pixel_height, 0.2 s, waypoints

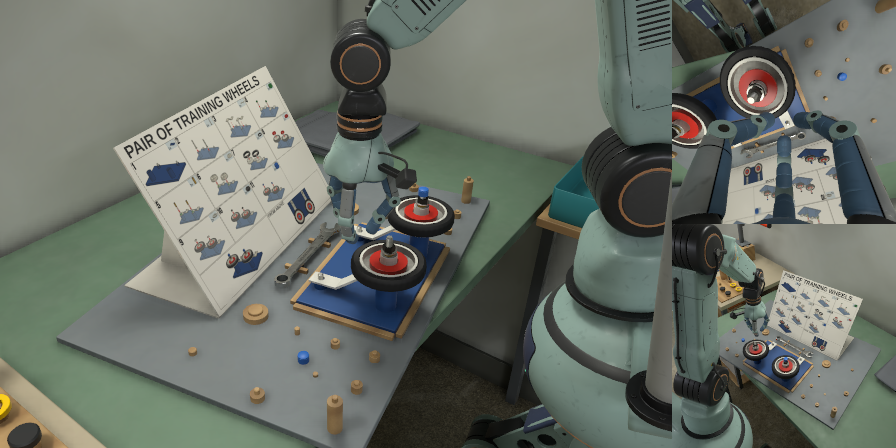R 32 469 743, 0 100 1, -98 0 -18, 26, tips 0 -21 147, 18 11 147, -18 11 147. Base. Camera 644, 0 53 85, 100 0 0

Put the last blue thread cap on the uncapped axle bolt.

R333245168499488500501t500501500i500500500m501500500 B500500500
